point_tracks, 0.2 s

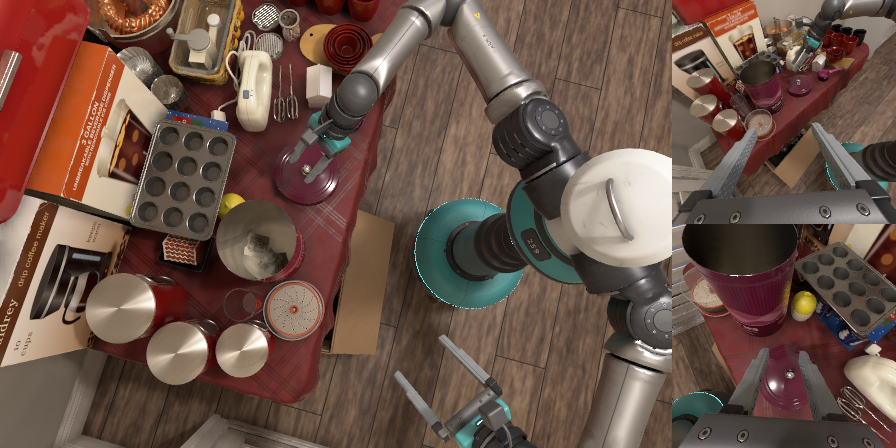R -70 -118 950, -47 46 76, -61 -79 10, 43. L 138 215 709, -49 -48 73, 80 -58 15, 80. Camera 1100, 0 -15 -99
0: (327.4, 132.0, 0.859)
1: (310.5, 178.4, 0.947)
2: (292.4, 155.0, 0.953)
10: (478.4, 421.4, 0.621)
11: (447.6, 340.6, 0.716)
12: (398.5, 380.7, 0.701)

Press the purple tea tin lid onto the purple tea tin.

0: (335.6, 132.2, 0.907)
1: (314.6, 175.9, 0.991)
2: (299.4, 152.2, 0.998)
10: (478.4, 421.4, 0.621)
11: (447.5, 340.5, 0.716)
12: (398.4, 380.7, 0.701)
